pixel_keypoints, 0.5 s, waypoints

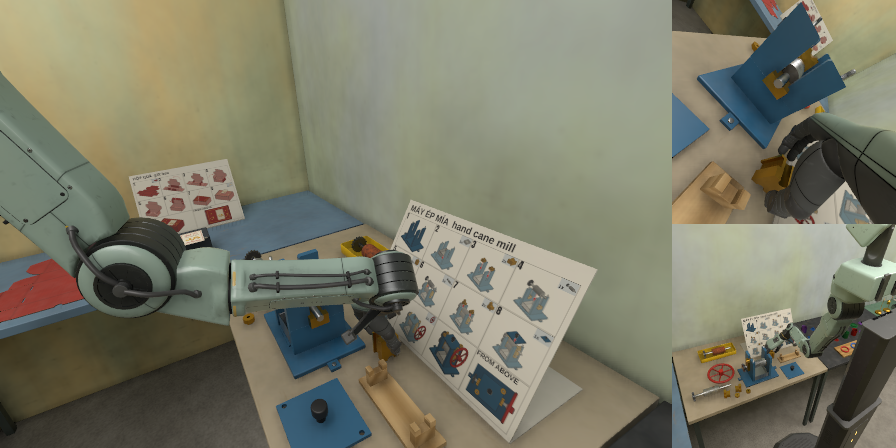R 101 237 724, 37 79 48, -43 -31 85, 60, tips 20 17 148, 31 95 150, 9 96 150, -13 49 79. Base. Camera 553, -10 -92 -38

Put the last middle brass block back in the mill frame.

R527606500555679507537651493t500506500i500493500m500493500r500500500 B500500500
